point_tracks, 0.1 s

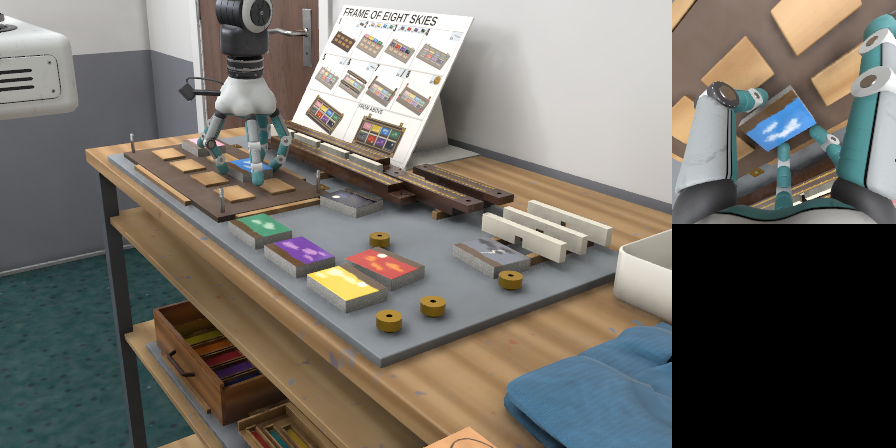R -152 -105 1203, -3 91 41, 84 -20 51, 71, tips 0 -43 147, 108 -35 133, 25 35 146, -26 35 146, -108 -35 134. Base. Camera 369, 0 -93 -36
0: (245.0, 91.9, 1.154)
1: (222.0, 165.5, 1.179)
2: (269.7, 157.4, 1.226)
3: (0.000, -0.043, 0.147)
4: (0.108, -0.035, 0.133)
5: (0.025, 0.035, 0.146)
6: (-0.026, 0.035, 0.146)
7: (-0.108, -0.035, 0.134)
base: (0.000, 0.000, 0.000)

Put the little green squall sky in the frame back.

0: (245.0, 91.3, 1.153)
1: (221.9, 164.9, 1.179)
2: (269.8, 156.8, 1.225)
4: (0.112, -0.037, 0.130)
7: (-0.112, -0.036, 0.130)
